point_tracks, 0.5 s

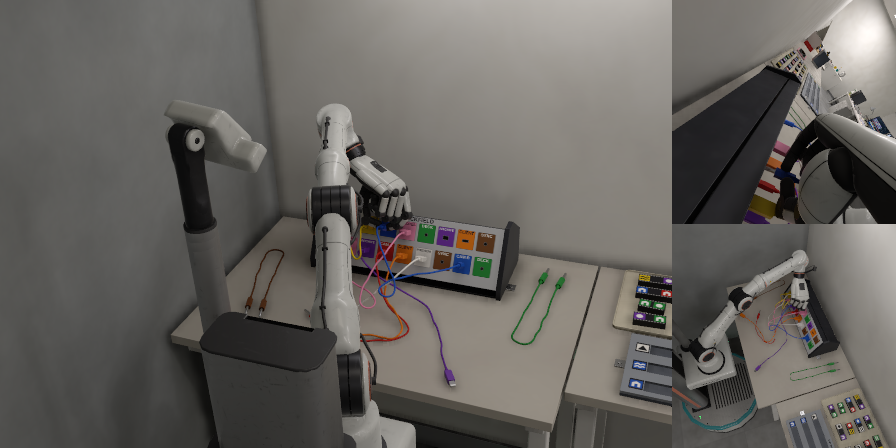R 119 17 2065, -3 96 26, 90 14 -41, 0, tips 17 53 153, 26 81 157, 9 65 89, -14 62 79, -31 60 72. Base. Camera 1178, -7 -87 -50
0: (384.9, 183.0, 2.033)
1: (379.0, 229.4, 2.069)
2: (386.4, 230.5, 2.061)
3: (0.017, 0.053, 0.153)
4: (0.026, 0.081, 0.157)
5: (0.009, 0.065, 0.089)
6: (-0.014, 0.062, 0.079)
7: (-0.031, 0.060, 0.072)
base: (0.000, 0.000, 0.000)

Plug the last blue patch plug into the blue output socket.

0: (384.6, 183.3, 2.031)
1: (376.9, 229.5, 2.068)
2: (387.1, 231.1, 2.057)
3: (0.019, 0.045, 0.153)
4: (0.025, 0.088, 0.157)
5: (0.009, 0.064, 0.092)
6: (-0.014, 0.061, 0.081)
7: (-0.031, 0.059, 0.074)
base: (0.001, 0.000, 0.000)
